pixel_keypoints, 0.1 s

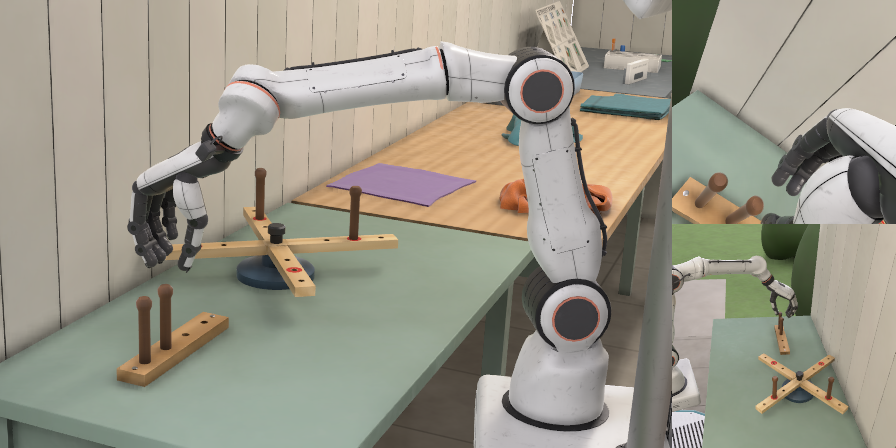R -259 50 1734, -3 95 30, -91 -15 38, 34, tips 21 39 176, 30 94 178, 5 94 178, -18 95 172, -39 98 155. Camera 1548, 4 -95 -30

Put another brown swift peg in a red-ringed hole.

R329462502344578501315568501t500500500i500500500m500500500r500500500
